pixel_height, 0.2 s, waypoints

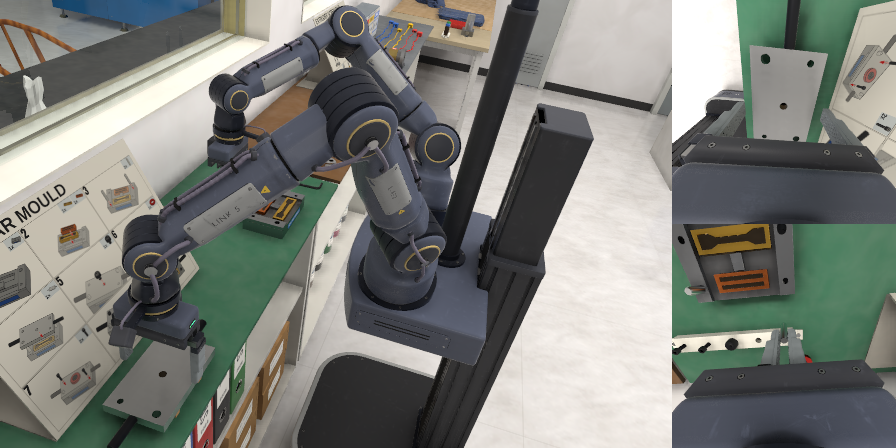R -169 632 1036, -1 100 0, -27 0 -96, 11. L -186 658 539, 0 100 0, -96 0 27, 110. Base. Camera 724, 7 56 82, 99 -13 0

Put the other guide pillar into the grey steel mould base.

R277198098501501500489 L160361066499499500500 B500499500
